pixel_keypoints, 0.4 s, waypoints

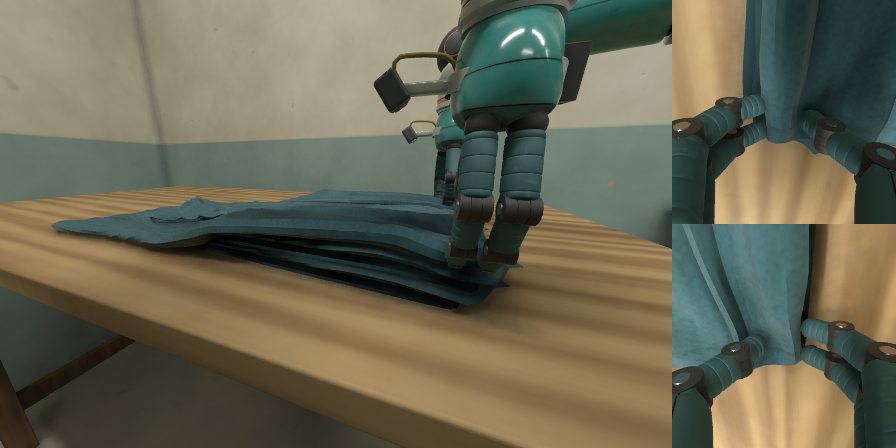R 196 -40 405, -1 98 19, 34 -18 92, 25, tips 0 -22 145, 12 21 146, -12 21 146. L 112 14 193, 2 94 33, 33 -32 89, 23, tips 0 21 145, 12 -20 146, -12 -20 147. Base. Head 0 15. Camera 114, 0 -97 -26

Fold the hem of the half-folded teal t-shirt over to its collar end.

R616357491610467508608465478t500508500i500494500m500494500 L661282524628513486634531558t500492500i500508500m500508500 B500499500 E497500
